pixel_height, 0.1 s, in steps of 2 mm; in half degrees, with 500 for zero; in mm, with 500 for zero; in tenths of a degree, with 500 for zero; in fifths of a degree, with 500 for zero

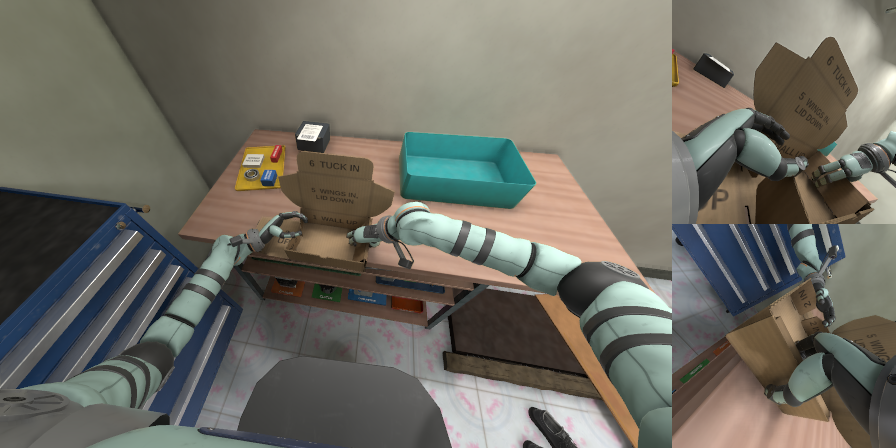R 71 545 346, 5 95 30, -98 -1 20, 32, tips 13 19 104, 17 64 105, 3 63 105. L -105 499 372, 98 1 -20, -20 12 -97, 35, tips 20 -19 104, 17 -67 105, 5 -67 105. Base. Head 6 46. Camera 1369, -1 79 61, 100 1 0

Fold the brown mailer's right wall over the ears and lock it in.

R364243410504500495491t500505499i500494499m500497499 L300228432499500500508t493507501i500500500m498500500 B500500500
